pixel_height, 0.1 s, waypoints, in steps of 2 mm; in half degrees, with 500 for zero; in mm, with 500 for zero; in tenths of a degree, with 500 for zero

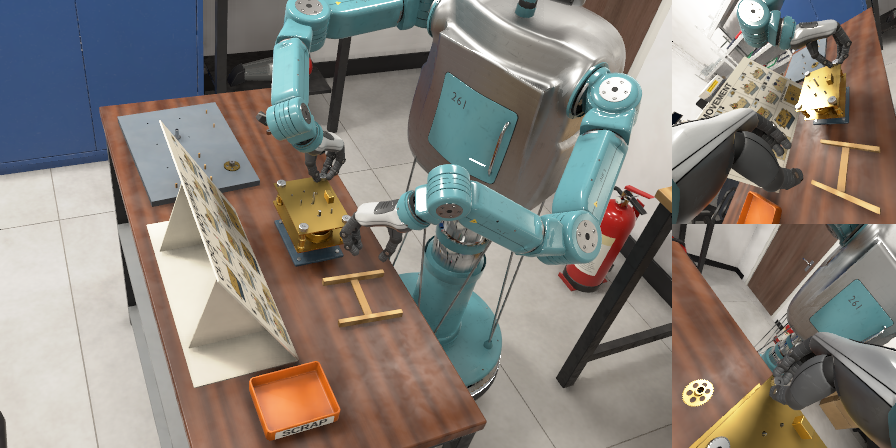R 83 922 1140, 4 100 3, 78 -5 62, 11, tips 15 34 124, 24 60 125, 6 59 125. L 168 861 864, 0 100 0, 92 0 -39, 33, tips 16 -23 124, 21 -71 126, 4 -71 126. Base. Camera 1892, 8 68 73, 99 -12 0

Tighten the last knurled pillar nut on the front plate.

R321173485500549500489t502510497i499495498m500494497 L370249516500499500501t500501500i500500500m500500500 B500500500
